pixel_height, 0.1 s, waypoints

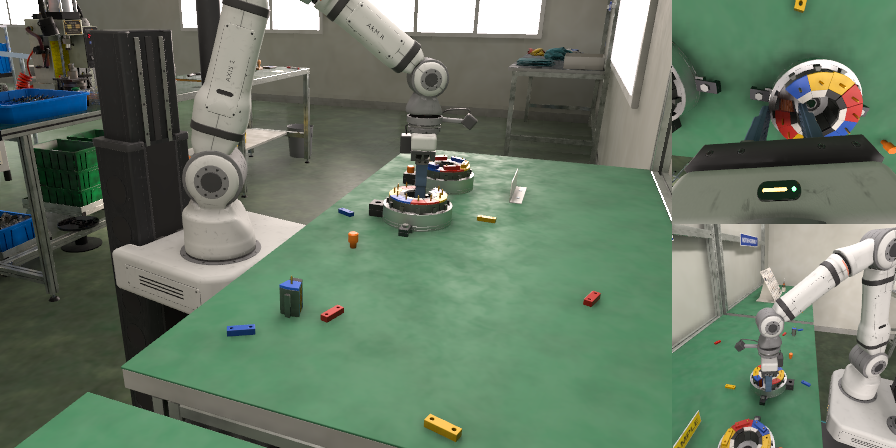R 174 340 1115, -1 100 0, -13 0 -99, 40. Base. Camera 389, 0 35 94, 100 -1 0

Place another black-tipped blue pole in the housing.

R420182064 B501500500
